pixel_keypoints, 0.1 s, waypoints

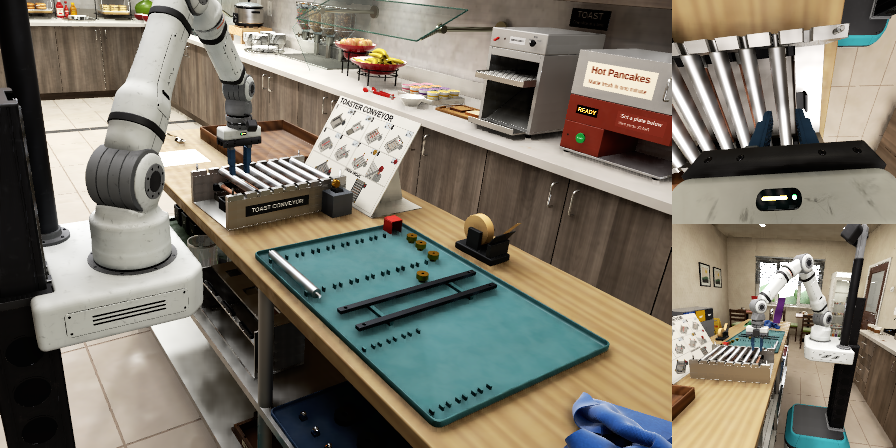R -265 -150 1591, -5 92 40, -81 19 -55, 32. Base. Camera 635, 6 -92 -39

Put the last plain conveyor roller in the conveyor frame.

R407350470416414471399418470 B500500500
